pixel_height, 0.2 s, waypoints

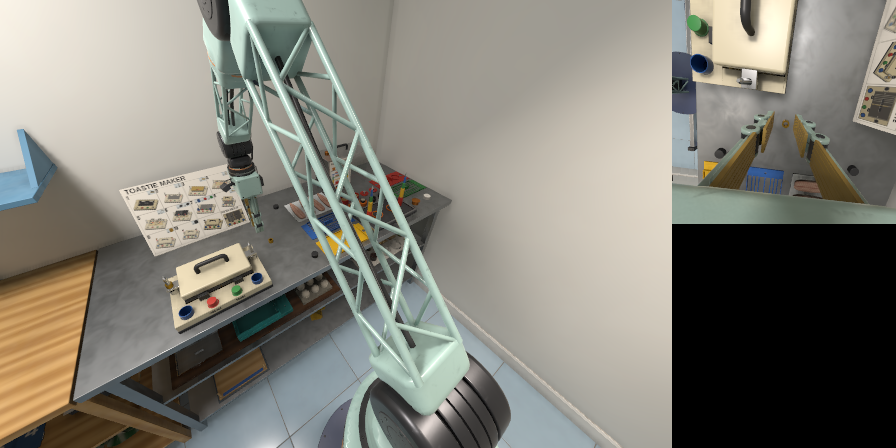R -332 606 720, -1 100 -2, -57 1 82, 40. Base. Camera 743, 0 64 76, 100 0 0

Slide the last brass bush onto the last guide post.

R265225100502500499499 B500500500
